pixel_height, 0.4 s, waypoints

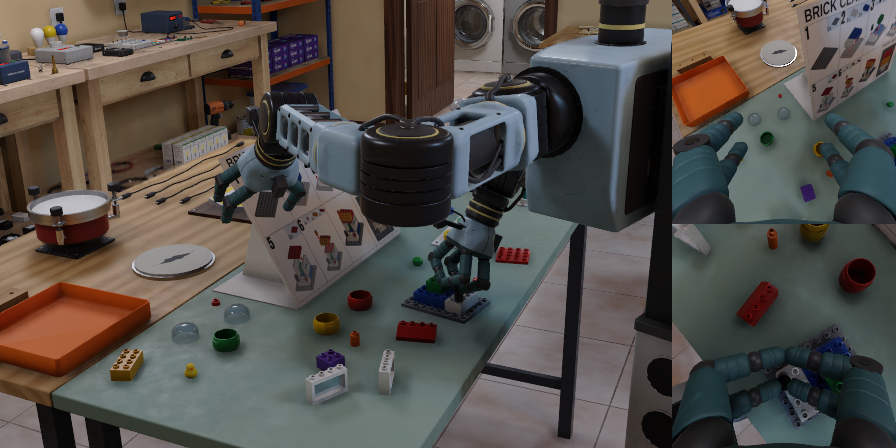R 170 620 1322, -42 89 -17, -39 0 92, 0, tips 19 -6 109, 19 7 108, -19 11 110, -19 -11 110. L -138 411 1228, -31 72 62, 89 0 45, 85, tips 19 50 131, 19 -51 131, -19 -50 131, -19 50 131. Base. Camera 669, -1 35 94, 100 4 0

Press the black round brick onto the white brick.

R447297038500500500500t500502500i500499499m500496498r500504498 L254199258500500500501t500500500i500500500m500500500r500500500 B500500500
